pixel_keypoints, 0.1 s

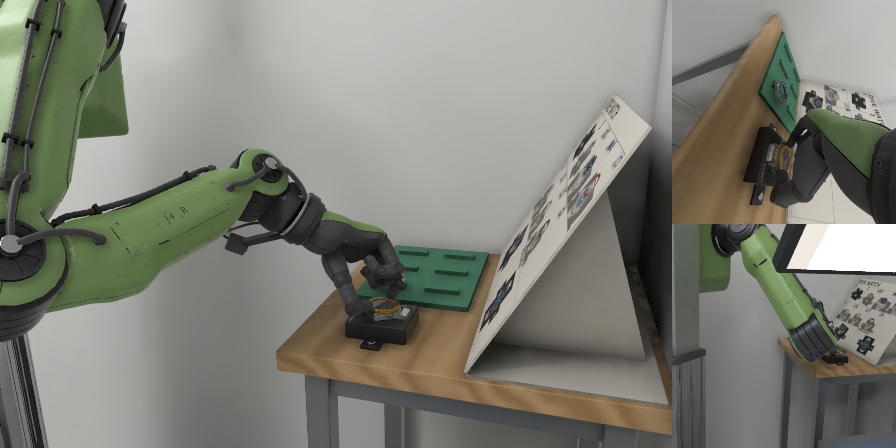R 61 104 741, 50 84 -19, 66 -22 72, 22, tips 15 21 106, 17 72 108, 7 44 69, -10 40 62. Base. Camera 331, -3 -96 -27

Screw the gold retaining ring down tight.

R511494501539630508556620489t501506498i501493498m500500497r500500497 B500500500
